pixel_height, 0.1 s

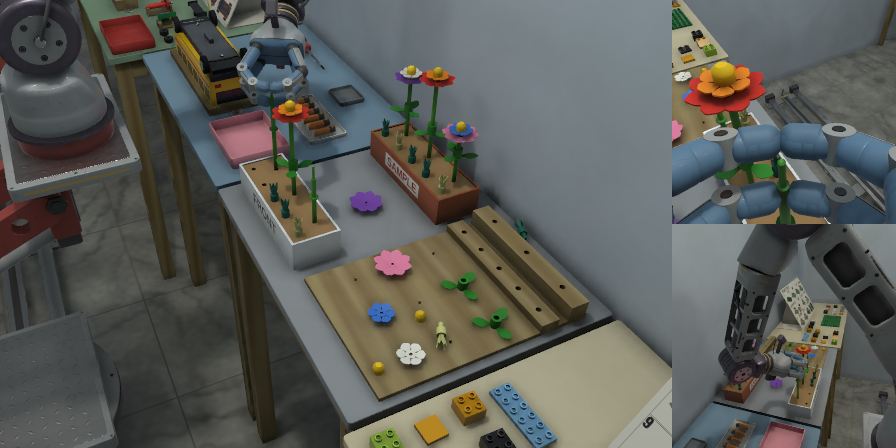R -107 535 959, -8 42 -90, -100 0 8, 0, tips 18 -8 130, 18 5 130, -18 9 131, -18 -10 131. Base. Camera 734, 0 64 77, 100 0 0

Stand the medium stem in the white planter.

R269102194500500500500t500502500i500498499m500494497r500505497
